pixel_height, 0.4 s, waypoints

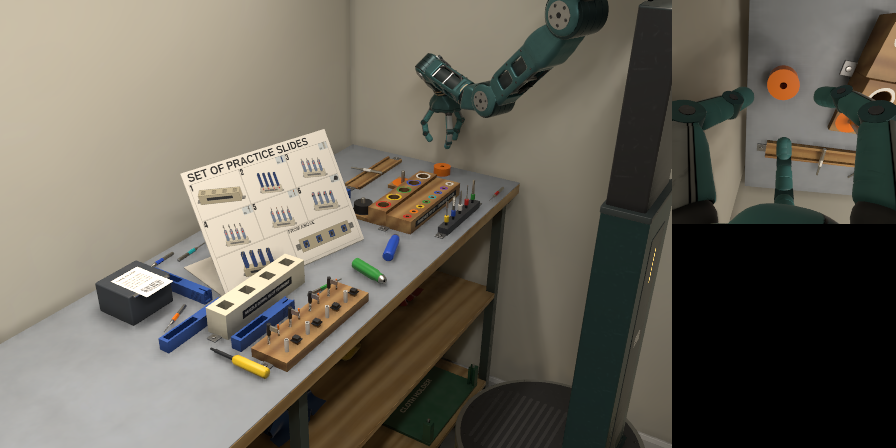R 313 808 2103, 0 100 0, -81 0 -59, 69, tips 0 -43 152, 37 21 152, -37 21 152. Base. Camera 922, -1 46 89, 100 2 0

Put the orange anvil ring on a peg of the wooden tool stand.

R442152070500500500501i500500500m500501500 B500500500
